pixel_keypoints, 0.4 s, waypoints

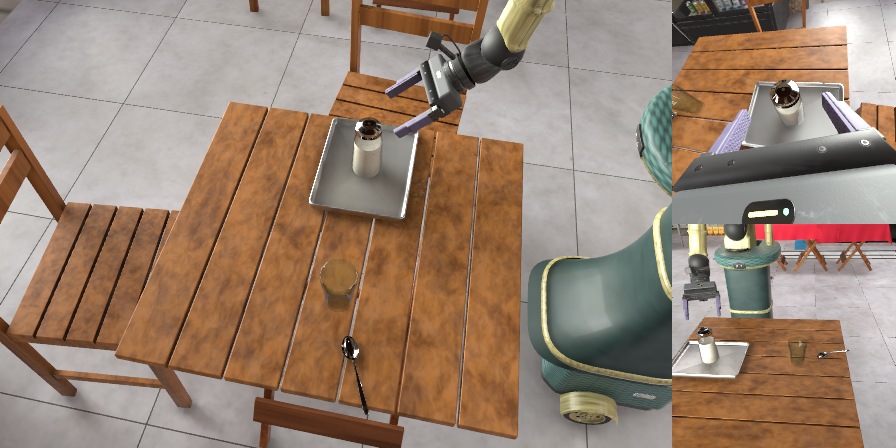R 119 -220 1112, -79 41 45, -9 -81 58, 100. Camera 944, 0 -58 -81

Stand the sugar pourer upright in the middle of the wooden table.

R589303523540379526533321518
